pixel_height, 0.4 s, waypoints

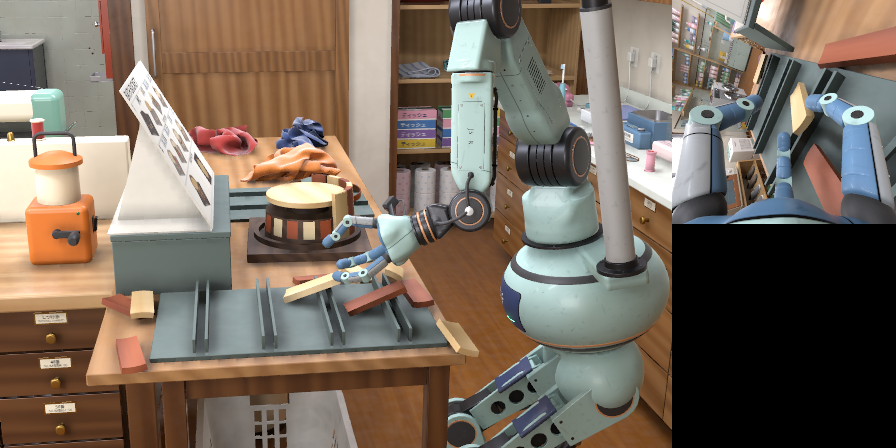R 4 543 1514, -91 40 10, 39 92 -6, 56, tips 0 -36 147, 31 18 147, -31 18 147. Base. Camera 633, 0 30 95, 100 0 0

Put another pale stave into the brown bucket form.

R337267073500500500501t500500500i500500500m500500500 B500500500
